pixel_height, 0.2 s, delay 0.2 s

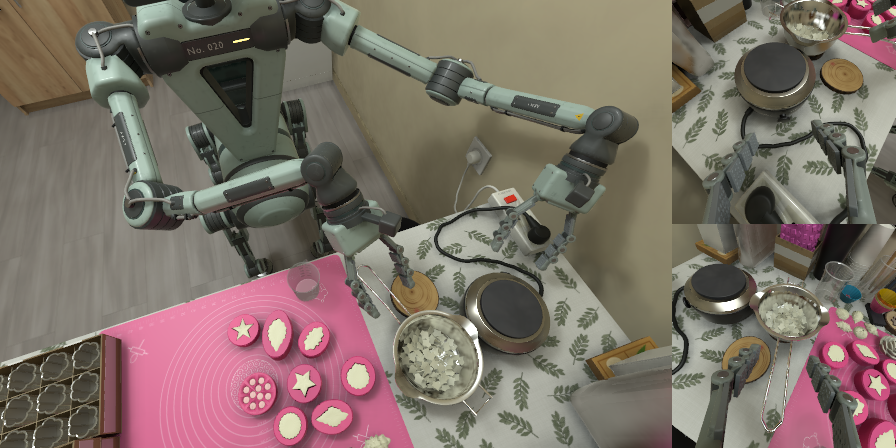R 76 529 175, 42 73 -53, -78 0 -62, 69. L 335 557 261, -33 81 -49, -92 -16 36, 78. Camera 626, -2 86 51, 100 2 0

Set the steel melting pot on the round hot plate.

R398309066500500500476 L520251069
